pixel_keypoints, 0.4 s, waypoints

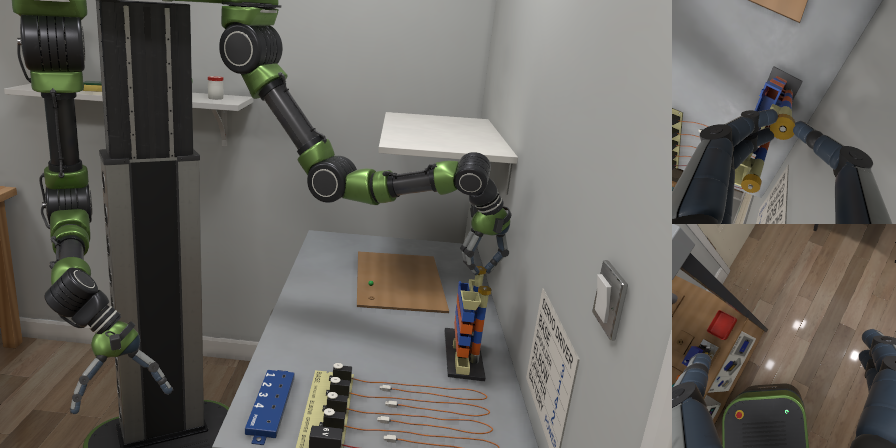R -420 346 1206, 17 98 -14, -90 9 -42, 126, tips 0 -88 137, 12 87 139, -12 87 139. L 343 102 1449, -13 94 32, 97 5 25, 17, tips 0 18 144, 12 -15 145, -12 -17 146. Base. Camera 1556, 5 -94 -33

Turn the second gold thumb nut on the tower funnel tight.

R280669500t500500500i500500500m500500499 L654491497648564495639561503t500484494i500511496m500514495 B500500500
